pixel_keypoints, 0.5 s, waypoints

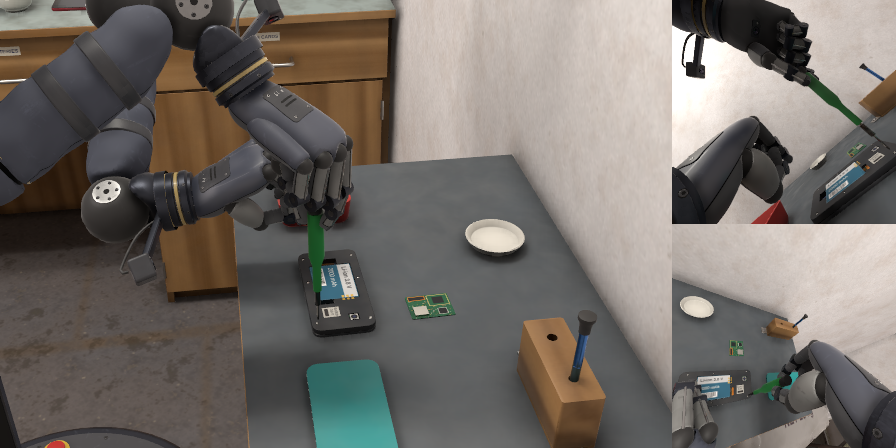R -21 -9 845, 3 86 51, 90 20 -39, 2, tips 17 35 124, 17 59 125, 6 45 63, -10 43 56, -22 42 50. L -20 -19 977, 85 30 43, -50 68 53, 0, tips 21 -44 80, 18 -48 125, 6 -43 74, -10 -40 67, -22 -39 60. Base. Camera 1489, -1 -83 -56

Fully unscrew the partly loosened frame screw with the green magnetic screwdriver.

R471315500468486499485491501t503522491i502478490m500500500r500499500l500500500 L384422500t500500499i500500500m500500500r500500500l500500500 B500500500
